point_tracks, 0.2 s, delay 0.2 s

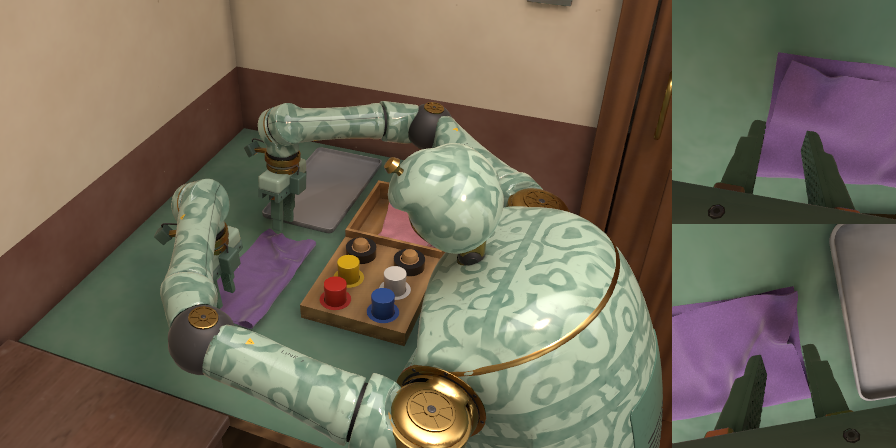R -108 -8 1528, -3 85 53, 45 -46 77, 32. L -205 126 1356, 7 76 65, 45 -61 65, 32. Base. Camera 955, -3 -80 -59
0: (281.8, 166.5, 1.465)
1: (275.6, 224.8, 1.508)
2: (288.5, 213.2, 1.548)
10: (209.5, 243.6, 1.278)
11: (229.3, 283.1, 1.373)
12: (213.6, 302.2, 1.339)
base: (0.000, 0.000, 0.000)

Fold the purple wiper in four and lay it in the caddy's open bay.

0: (282.3, 183.9, 1.487)
1: (276.1, 240.8, 1.530)
2: (288.8, 229.0, 1.570)
10: (212.6, 260.6, 1.302)
11: (231.8, 298.3, 1.397)
12: (216.5, 317.4, 1.363)
